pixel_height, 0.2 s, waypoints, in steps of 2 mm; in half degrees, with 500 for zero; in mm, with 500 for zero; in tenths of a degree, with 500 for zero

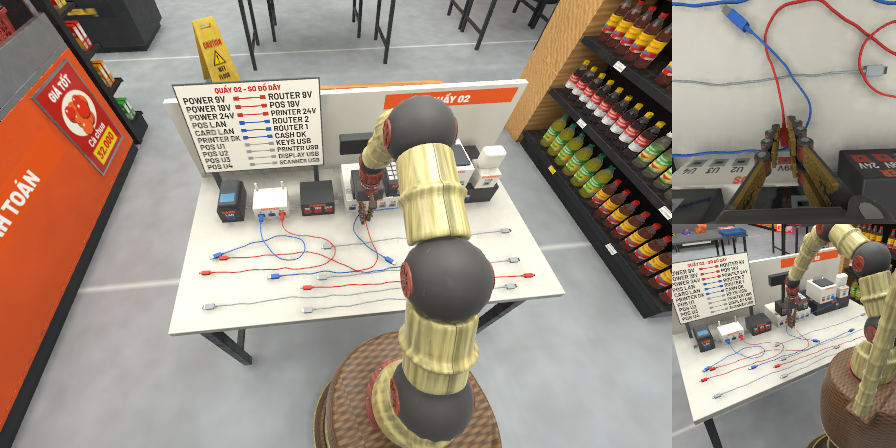R 112 882 656, 0 100 -1, -99 0 -11, 12. Base. Camera 1734, 0 82 58, 100 0 0

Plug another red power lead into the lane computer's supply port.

R364215424501500500488 B500500500
